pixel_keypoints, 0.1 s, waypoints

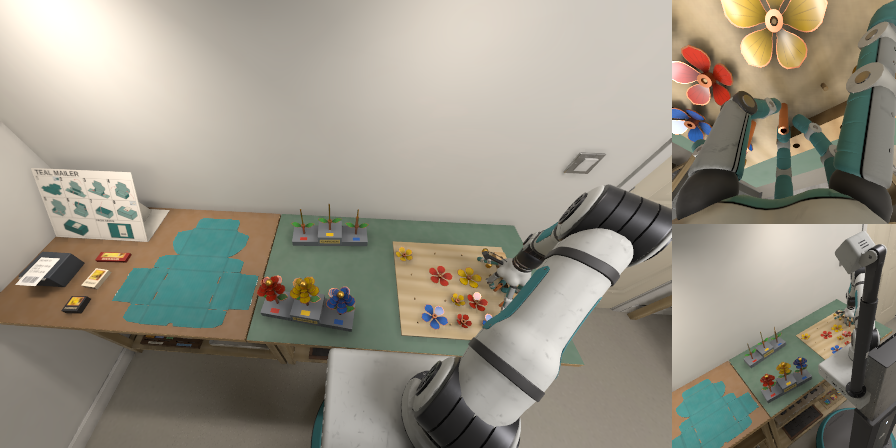R 597 228 923, 0 65 76, 100 1 -1, 23, tips 0 -20 146, 110 -35 132, 11 16 147, -11 15 147, -110 -35 132. Base. Camera 895, 0 -65 -76

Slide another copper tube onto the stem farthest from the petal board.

R678566499t500500500i504499496m500500500r501499500l497499497 B500500500
